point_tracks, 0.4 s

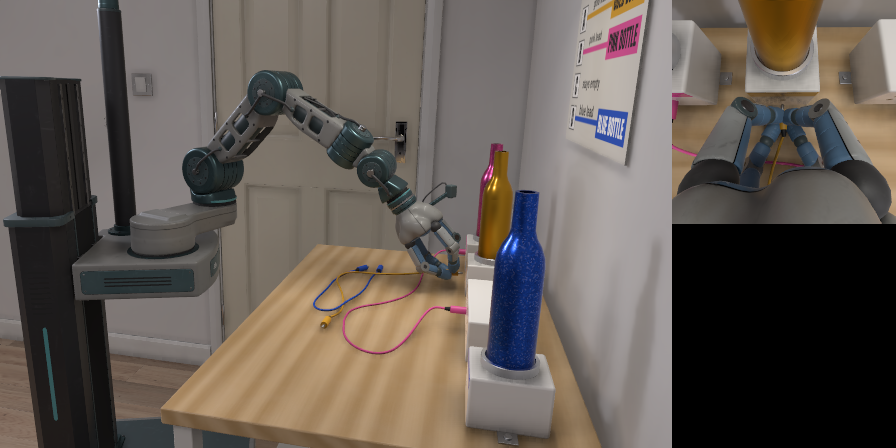R 241 93 1134, 60 80 5, -71 56 -44, 8, tips 0 -11 153, 8 0 152, 0 17 156, -19 0 156. Base. Camera 409, 2 -97 -24
0: (415.9, 221.3, 1.128)
1: (453.5, 262.9, 1.140)
2: (445.3, 270.9, 1.128)
3: (0.000, -0.011, 0.153)
4: (0.008, 0.000, 0.152)
5: (0.000, 0.017, 0.156)
6: (-0.019, 0.000, 0.156)
base: (0.000, 0.000, 0.000)

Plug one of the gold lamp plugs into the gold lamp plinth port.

0: (421.0, 221.7, 1.126)
1: (457.4, 264.5, 1.136)
2: (451.6, 270.1, 1.127)
3: (0.000, -0.001, 0.147)
4: (-0.010, 0.000, 0.140)
5: (-0.001, -0.008, 0.140)
6: (0.009, -0.001, 0.140)
